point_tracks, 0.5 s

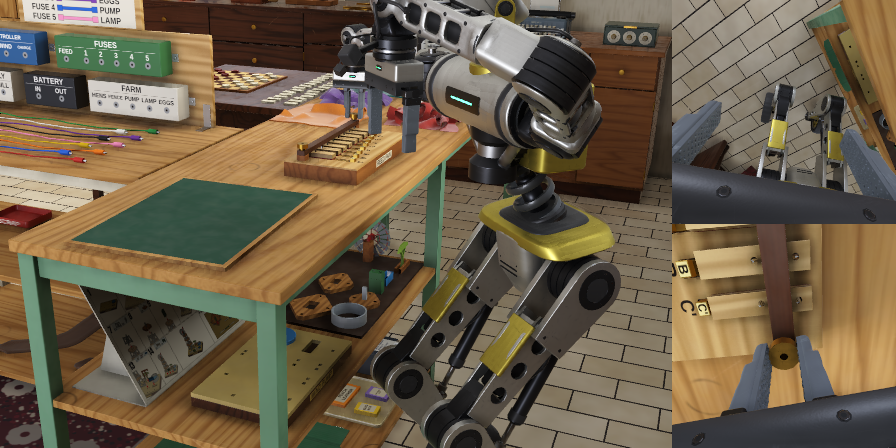R 50 -301 2301, -1 94 35, -96 -10 25, 24. L 87 -139 1316, -1 94 35, -38 -33 86, 110. Base. Camera 1371, 1 -94 -35
0: (353.8, 68.8, 2.259)
1: (361.0, 113.3, 2.296)
2: (345.3, 112.2, 2.307)
10: (392.8, 56.8, 1.274)
11: (372.8, 124.6, 1.372)
12: (409.5, 144.3, 1.260)
base: (0.000, 0.000, 0.000)

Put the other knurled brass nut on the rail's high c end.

0: (353.6, 69.9, 2.261)
1: (353.9, 114.6, 2.294)
2: (352.2, 112.9, 2.313)
10: (392.5, 56.5, 1.275)
11: (372.6, 124.4, 1.373)
12: (409.3, 144.0, 1.261)
